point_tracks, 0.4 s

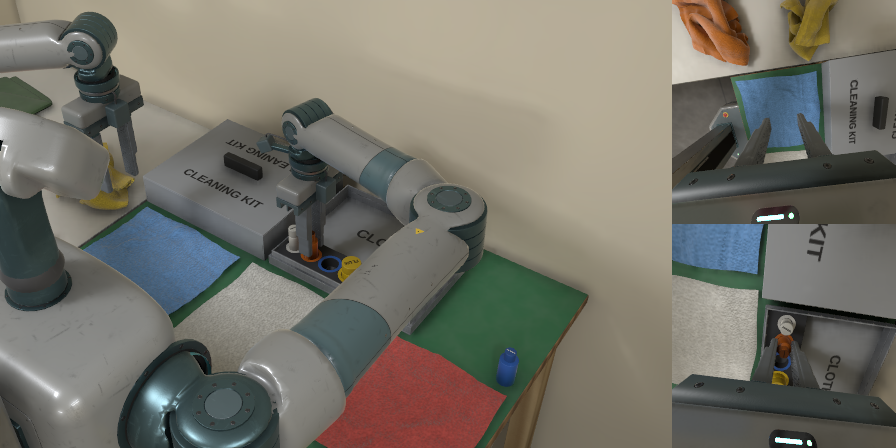R -45 36 1496, 0 76 65, 58 -53 62, 24. L -378 -83 1426, 0 76 65, 58 -53 62, 49. Base. Camera 1048, 0 -76 -65
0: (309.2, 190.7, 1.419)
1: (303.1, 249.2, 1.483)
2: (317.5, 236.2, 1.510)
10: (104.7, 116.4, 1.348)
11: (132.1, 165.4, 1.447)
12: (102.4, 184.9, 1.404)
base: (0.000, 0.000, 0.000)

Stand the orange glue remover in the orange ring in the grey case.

0: (309.2, 195.9, 1.427)
1: (304.2, 252.9, 1.493)
2: (316.6, 241.7, 1.516)
10: (104.8, 116.4, 1.348)
11: (132.2, 165.4, 1.447)
12: (102.5, 184.9, 1.404)
base: (0.000, 0.000, 0.001)
